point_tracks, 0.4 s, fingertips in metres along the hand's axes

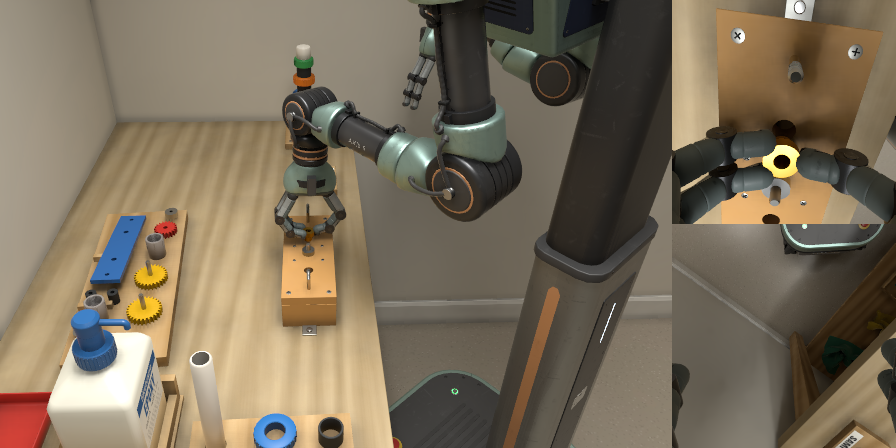R 214 -293 1359, -1 81 59, -73 40 -55, 126, tips 0 -75 146, 12 74 147, -12 74 147. L -49 20 1112, -3 87 50, 99 -3 12, 12, tips 0 16 128, 12 -13 130, -12 -13 130. Base. Camera 751, 1 -81 -59
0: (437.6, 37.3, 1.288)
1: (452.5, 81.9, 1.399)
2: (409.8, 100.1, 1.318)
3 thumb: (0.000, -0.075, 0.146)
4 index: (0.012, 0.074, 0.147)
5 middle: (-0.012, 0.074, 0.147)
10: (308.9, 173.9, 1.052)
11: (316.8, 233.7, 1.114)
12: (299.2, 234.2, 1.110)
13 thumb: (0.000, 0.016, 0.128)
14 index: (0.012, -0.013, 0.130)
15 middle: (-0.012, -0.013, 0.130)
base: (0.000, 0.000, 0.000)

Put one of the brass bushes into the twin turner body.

0: (437.7, 37.3, 1.288)
1: (452.6, 81.9, 1.399)
2: (409.9, 100.1, 1.319)
10: (308.0, 169.8, 1.070)
11: (313.1, 231.6, 1.121)
12: (302.1, 232.0, 1.119)
13 thumb: (0.000, 0.009, 0.125)
14 index: (0.012, -0.006, 0.126)
15 middle: (-0.012, -0.006, 0.126)
